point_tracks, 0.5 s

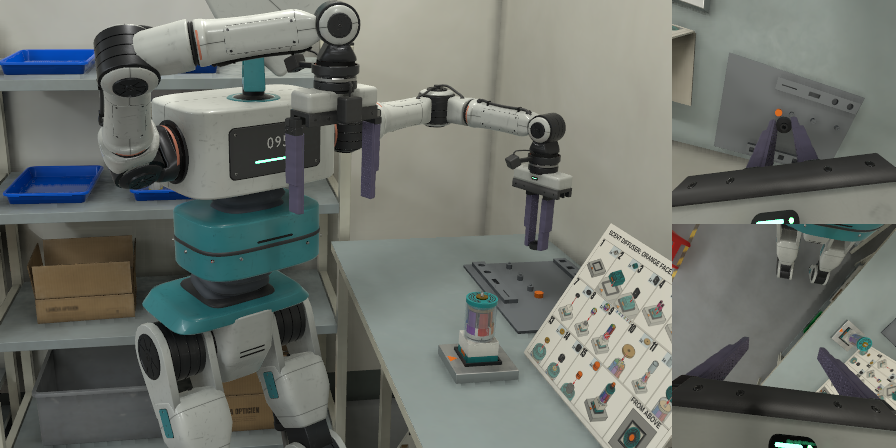R -4 -41 1228, -2 95 31, 78 -18 60, 128. L 447 41 1796, -1 95 32, -57 -27 78, 27. Base. Camera 1514, 1 -95 -31
0: (333.7, 118.3, 1.191)
1: (293.1, 204.4, 1.184)
2: (369.0, 188.5, 1.273)
10: (540.1, 189.7, 1.758)
11: (527.5, 238.4, 1.814)
12: (543.3, 244.4, 1.778)
base: (0.000, 0.000, 0.000)

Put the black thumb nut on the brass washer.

0: (333.7, 118.4, 1.190)
1: (293.2, 204.5, 1.184)
2: (369.2, 188.5, 1.272)
10: (523.9, 188.6, 1.628)
11: (511.2, 242.2, 1.677)
12: (526.1, 246.6, 1.653)
